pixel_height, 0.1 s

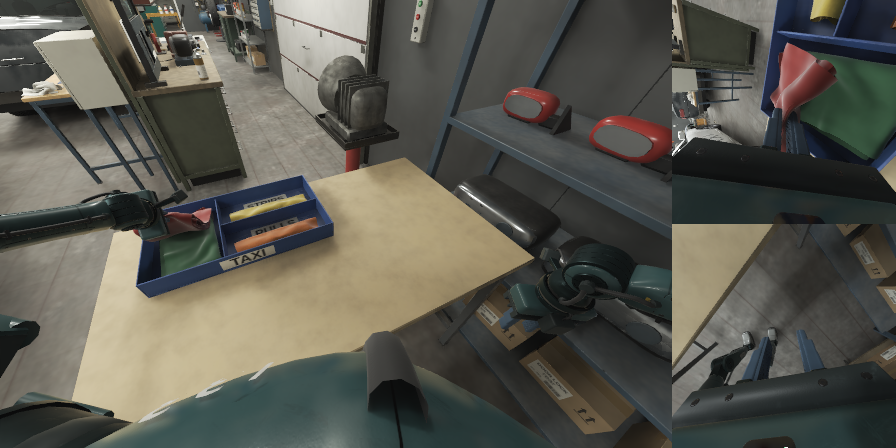R 372 497 207, 2 100 6, 99 -1 -13, 36. L -475 460 486, -31 69 65, 29 72 -62, 8. Base. Head 10 45. Camera 628, 0 71 71, 100 0 0

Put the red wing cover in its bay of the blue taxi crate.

R516323131 L164222155499500500496 B500500500
